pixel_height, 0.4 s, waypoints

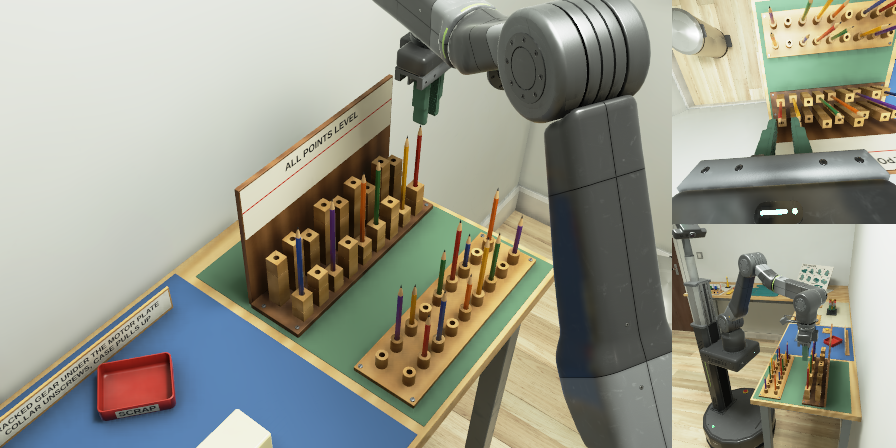R 130 673 944, -1 100 -1, -63 -1 -78, 20. Base. Camera 890, 0 69 72, 100 1 0

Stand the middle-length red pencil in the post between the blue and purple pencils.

R452165207 B500500500
